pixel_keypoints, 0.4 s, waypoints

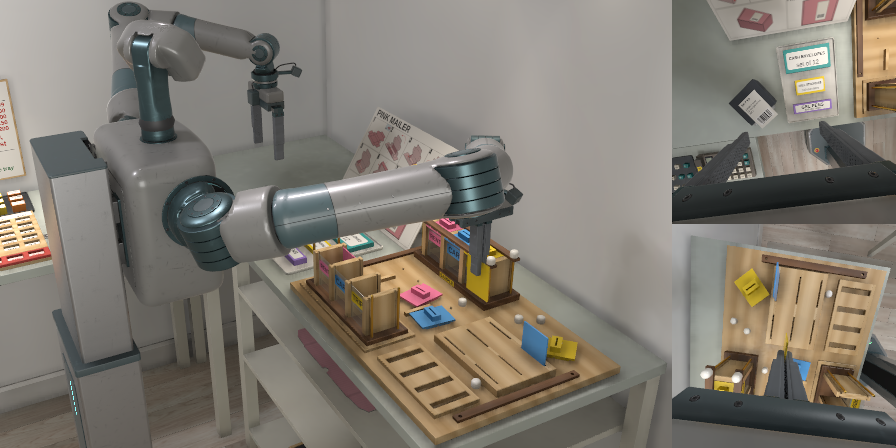R 302 93 1718, 3 90 43, -89 22 -41, 2. L -179 -205 2142, 1 90 44, 46 39 -80, 128. Base. Camera 1040, -1 -89 -45

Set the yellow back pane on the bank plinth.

R558447518562524513556526514 L430318500443397500421371500 B500500500
